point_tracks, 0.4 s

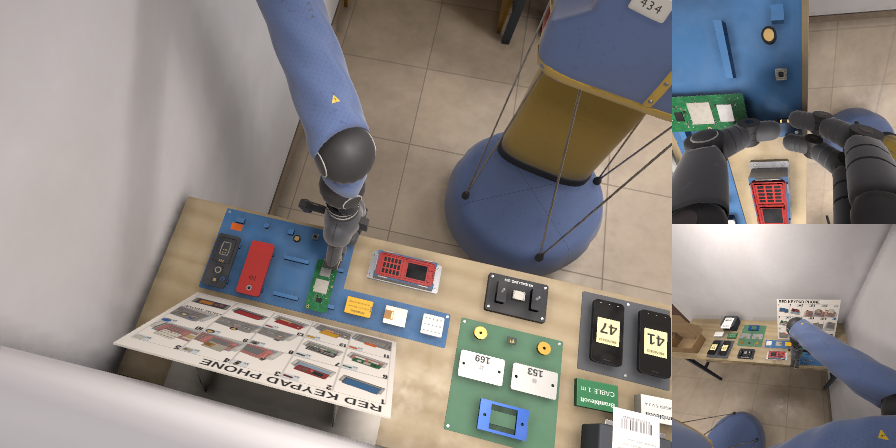R 17 41 1066, 3 40 92, 36 -86 36, 5, tips 0 -15 159, 15 15 161, -15 10 159. Base. Camera 1012, -3 -38 -92
0: (342.3, 219.7, 0.956)
1: (340.9, 247.7, 1.061)
2: (345.1, 237.4, 1.070)
3: (0.000, -0.015, 0.159)
4: (0.015, 0.015, 0.161)
5: (-0.015, 0.010, 0.159)
base: (0.000, 0.000, 0.000)

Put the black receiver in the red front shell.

0: (343.5, 216.2, 0.941)
1: (341.9, 244.3, 1.047)
2: (345.4, 236.0, 1.054)
3: (0.000, -0.013, 0.158)
4: (0.015, 0.011, 0.159)
5: (-0.015, 0.009, 0.159)
